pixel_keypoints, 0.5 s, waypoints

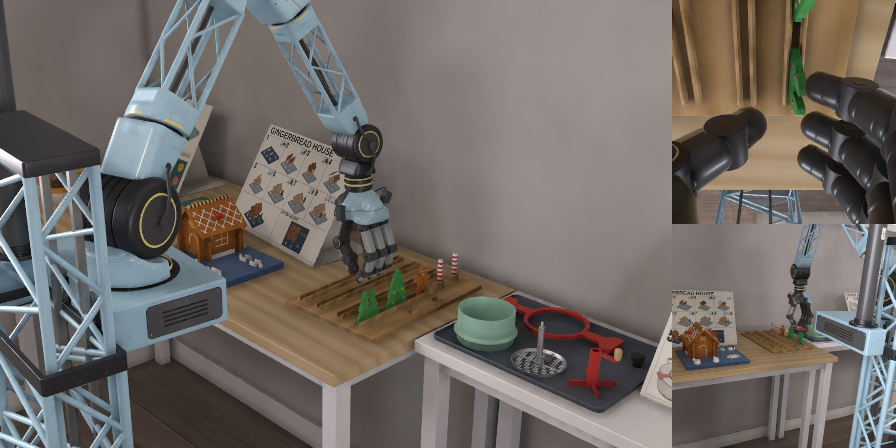R 56 93 1952, 5 95 30, 71 18 -68, 24, tips 0 -25 176, 30 22 178, 0 23 178, -30 22 178. Camera 908, 1 -94 -35

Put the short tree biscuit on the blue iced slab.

R529489494522564495539571493t500500500i500500500m500499500r500500500
